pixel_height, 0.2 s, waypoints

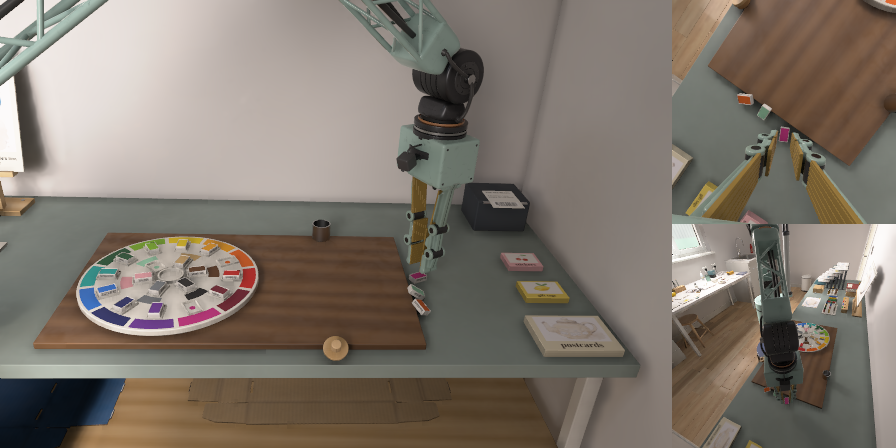R 186 514 908, 0 100 0, -51 0 86, 26. Base. Camera 566, 2 45 89, 100 -5 0

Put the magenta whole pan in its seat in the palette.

R422255052500500499500 B500500500
